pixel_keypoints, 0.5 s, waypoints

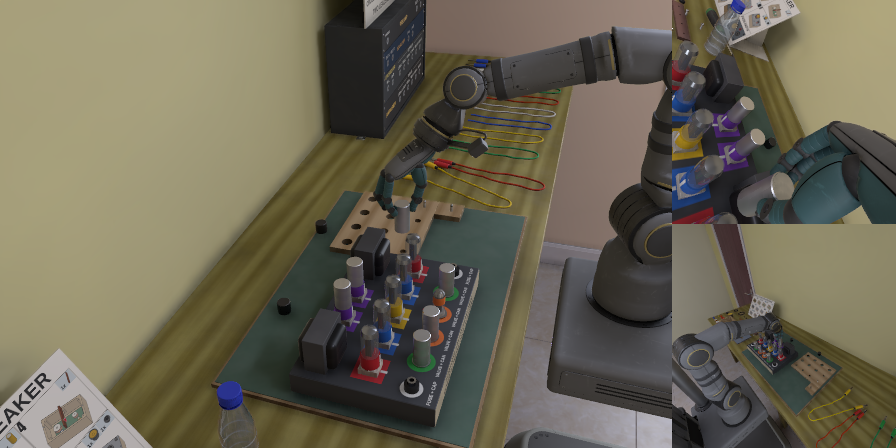R 109 -27 1083, 5 83 56, -97 18 -17, 19, tips 13 23 104, 18 55 105, 3 55 105. Base. Camera 781, -5 -83 -55

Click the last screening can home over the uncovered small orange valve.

R605450430610547433596552435t501510497i500493498m500497499 B500500500
